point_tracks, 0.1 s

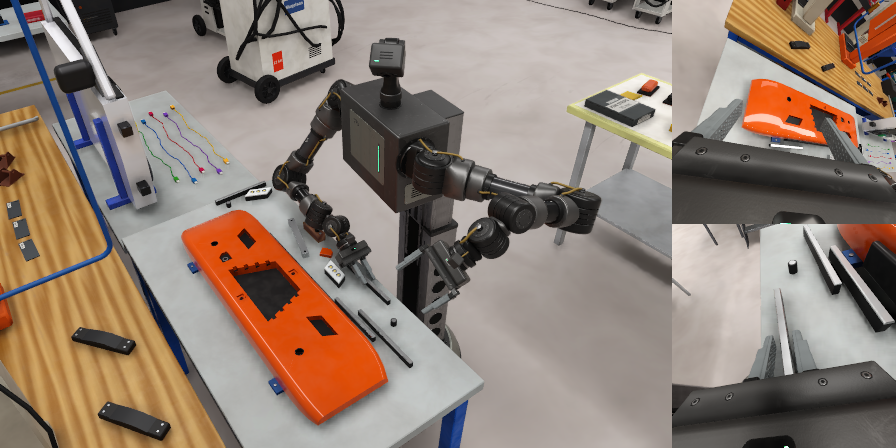R 105 183 1872, 50 84 -20, -82 38 -42, 25. L 185 151 1334, -77 57 30, -46 -81 36, 110. Base. Camera 1344, -4 -77 -63
0: (348.5, 247.2, 1.896)
1: (371.9, 275.0, 1.882)
2: (361.2, 280.7, 1.863)
10: (455.0, 258.7, 1.299)
11: (399.3, 263.6, 1.358)
12: (427.3, 310.3, 1.311)
base: (0.000, 0.000, 0.000)

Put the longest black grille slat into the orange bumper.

0: (348.5, 247.2, 1.896)
1: (369.0, 276.7, 1.876)
2: (364.2, 279.2, 1.868)
10: (453.8, 259.8, 1.302)
11: (402.8, 271.0, 1.357)
12: (421.4, 303.4, 1.324)
